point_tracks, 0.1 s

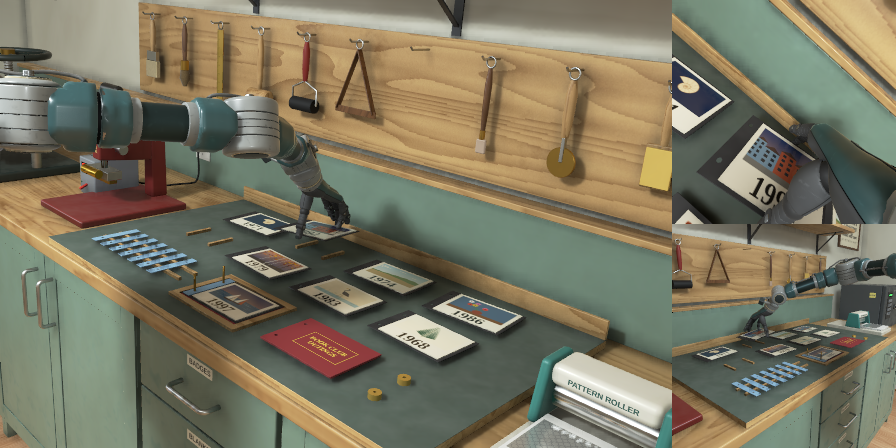R -46 10 1671, -9 93 35, 62 -22 76, 96, tips 15 -13 123, 24 125 114, 4 114 125, -15 127 113, -28 76 109. Base. Camera 612, 6 -95 -31
0: (319.1, 177.8, 1.630)
1: (298.6, 233.2, 1.627)
2: (330.6, 221.8, 1.715)
3: (0.015, -0.013, 0.123)
4: (0.024, 0.125, 0.114)
5: (0.004, 0.114, 0.125)
6: (-0.015, 0.127, 0.113)
7: (-0.028, 0.076, 0.109)
base: (0.000, 0.000, 0.000)

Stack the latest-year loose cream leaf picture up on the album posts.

0: (317.8, 178.2, 1.624)
1: (297.3, 233.7, 1.622)
2: (329.4, 222.3, 1.709)
3: (0.014, -0.010, 0.123)
4: (0.023, 0.127, 0.113)
5: (0.004, 0.111, 0.126)
6: (-0.015, 0.127, 0.112)
